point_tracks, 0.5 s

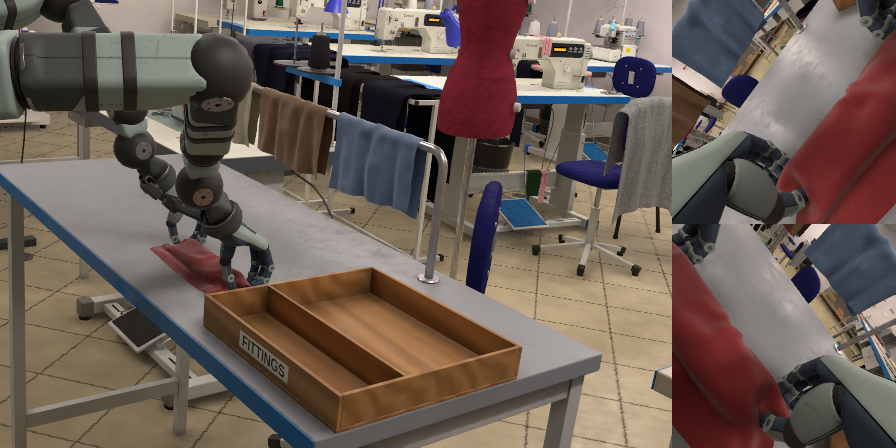R -154 94 1405, -10 95 30, 76 -12 64, 23, tips 13 23 103, 17 58 105, 3 58 105, -11 59 102. L -268 34 1560, -9 95 30, -84 8 -53, 23, tips 13 -23 103, 17 -58 105, 3 -59 105, -10 -59 102. Base. Camera 1354, 9 -95 -30
0: (245.2, 210.6, 1.369)
1: (229.1, 283.3, 1.391)
2: (251.2, 278.8, 1.419)
3: (0.013, 0.023, 0.103)
4: (0.017, 0.058, 0.105)
5: (0.003, 0.058, 0.105)
6: (-0.011, 0.059, 0.102)
10: (188.9, 177.5, 1.524)
11: (175.1, 243.1, 1.549)
12: (197.3, 240.8, 1.571)
13: (0.013, -0.023, 0.103)
14: (0.017, -0.058, 0.105)
15: (0.003, -0.059, 0.105)
16: (-0.010, -0.059, 0.102)
base: (0.000, 0.000, 0.000)

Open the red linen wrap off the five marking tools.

0: (244.6, 212.3, 1.369)
1: (233.1, 284.2, 1.396)
2: (246.0, 281.6, 1.412)
3: (0.014, 0.035, 0.101)
4: (0.017, 0.051, 0.104)
5: (0.003, 0.055, 0.104)
6: (-0.011, 0.054, 0.102)
10: (188.0, 179.2, 1.525)
11: (178.1, 244.3, 1.553)
12: (192.2, 242.9, 1.567)
13: (0.014, -0.034, 0.102)
14: (0.018, -0.052, 0.104)
15: (0.003, -0.055, 0.104)
16: (-0.010, -0.054, 0.102)
